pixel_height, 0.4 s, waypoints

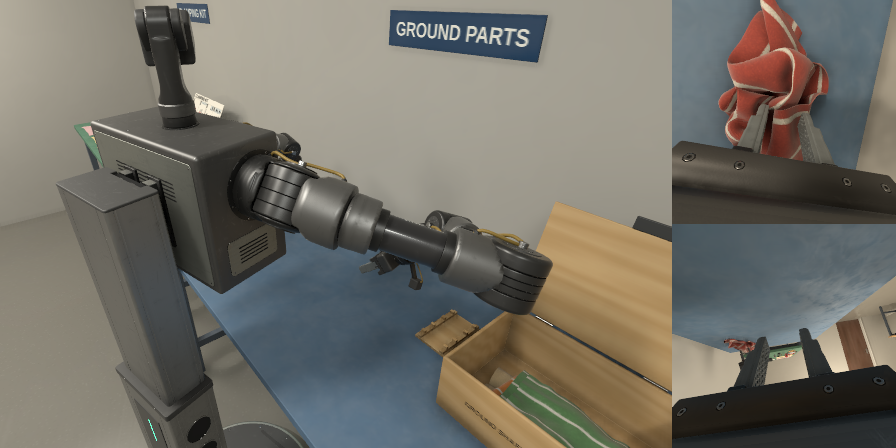R 81 639 900, -58 65 50, -65 0 -76, 38. L -174 757 1544, 3 92 38, 84 -23 49, 37. Base. Camera 803, -1 49 87, 100 1 0

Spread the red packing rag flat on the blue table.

L296198047500500500492
